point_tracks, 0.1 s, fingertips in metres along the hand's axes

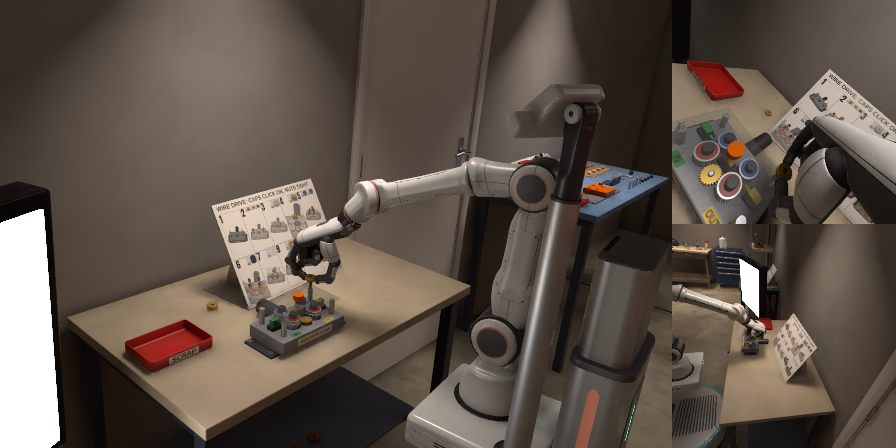R -67 152 1603, -10 93 34, -92 -22 33, 11, tips 25 44 154, 25 88 156, 9 64 89, -14 61 79, -31 60 72. Base. Camera 794, 6 -94 -34
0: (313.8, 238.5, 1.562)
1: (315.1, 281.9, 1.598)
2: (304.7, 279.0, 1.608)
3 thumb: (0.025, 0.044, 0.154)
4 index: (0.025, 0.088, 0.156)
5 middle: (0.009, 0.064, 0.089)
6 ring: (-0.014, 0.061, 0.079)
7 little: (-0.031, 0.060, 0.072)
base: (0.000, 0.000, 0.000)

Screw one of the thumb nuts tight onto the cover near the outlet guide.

0: (313.8, 240.3, 1.565)
1: (313.3, 283.0, 1.602)
2: (306.5, 281.1, 1.609)
3 thumb: (0.026, 0.052, 0.152)
4 index: (0.026, 0.080, 0.153)
6 ring: (-0.015, 0.061, 0.079)
